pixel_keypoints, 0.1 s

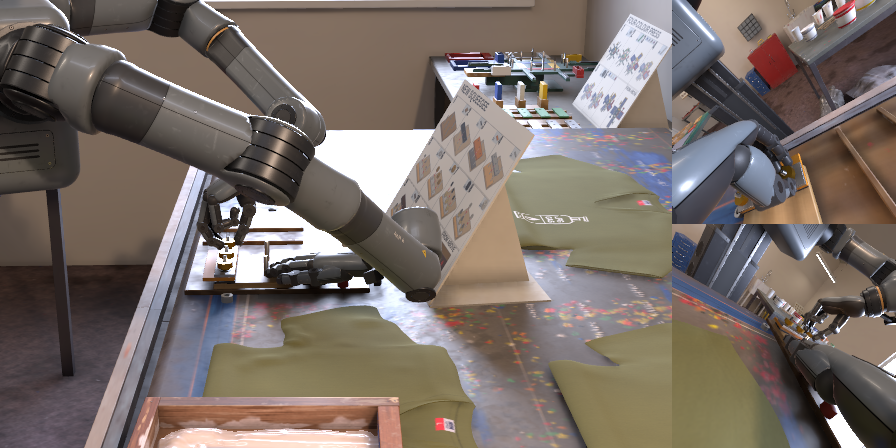R -25 136 1746, -26 84 47, -79 -47 41, 28, tips 58 103 74, 33 143 96, 6 153 101, -22 144 97. L -176 23 1841, 0 95 31, 97 -7 22, 15, tips 17 -31 123, 25 -63 124, 6 -63 124, -13 -40 62. Base. Camera 657, 0 -95 -32

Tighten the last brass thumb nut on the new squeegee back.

R503533500494639501472619500t501500500i500500500m500499501r500499500 L391417500398522497387521503t502475491i499513496m500511495r500500498
